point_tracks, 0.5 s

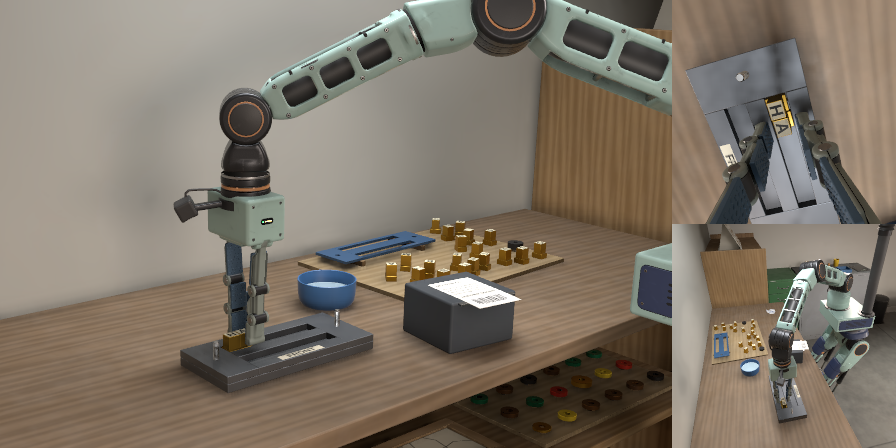R -121 134 1264, -2 97 25, -64 -20 74, 28. Base. Camera 1298, 2 -97 -25
0: (244.7, 236.7, 1.235)
1: (255.4, 328.1, 1.247)
2: (234.9, 318.0, 1.282)
base: (0.000, 0.000, 0.000)

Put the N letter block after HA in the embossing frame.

0: (247.2, 219.4, 1.232)
1: (257.9, 311.3, 1.244)
2: (237.3, 301.6, 1.279)
